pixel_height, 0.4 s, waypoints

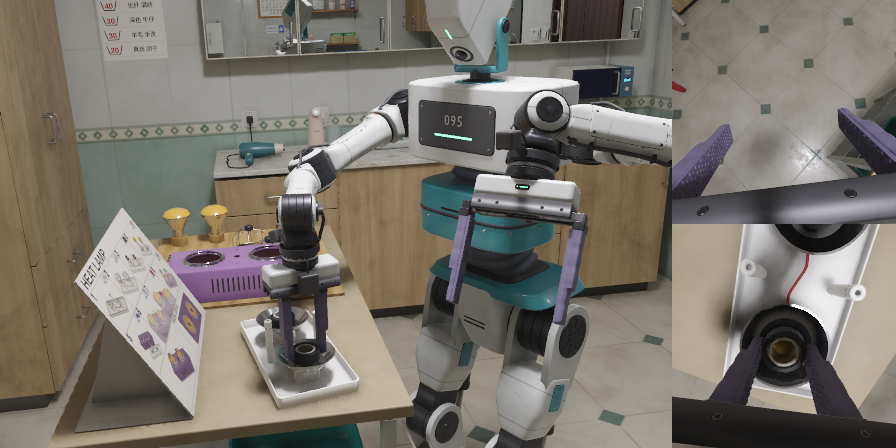R -78 561 1034, 0 100 0, 91 0 41, 51. L 204 356 754, -27 86 -43, -85 0 53, 128. Base. Camera 625, -1 30 95, 100 4 0

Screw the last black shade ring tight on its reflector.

R304347063500517500490 L504303269501501499500 B500500500
